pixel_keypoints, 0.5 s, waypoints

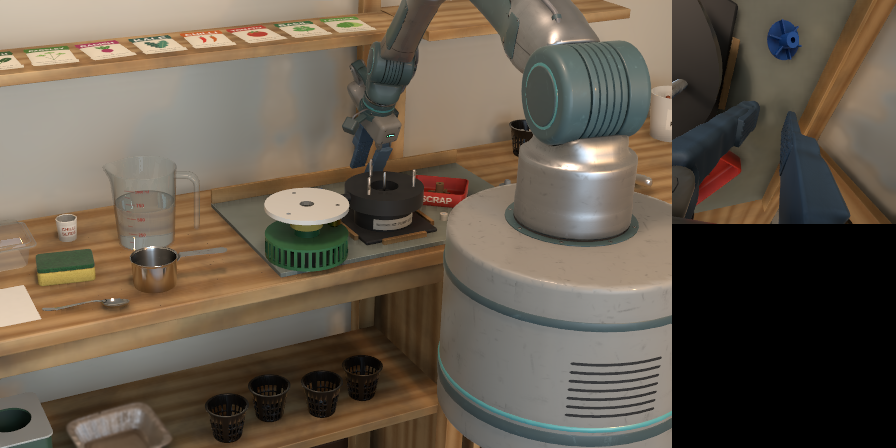R 48 -120 2218, -21 70 69, -47 -69 55, 32. Base. Camera 867, 2 -91 -41

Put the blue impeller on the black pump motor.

R490353486486439483476415485 B500500500
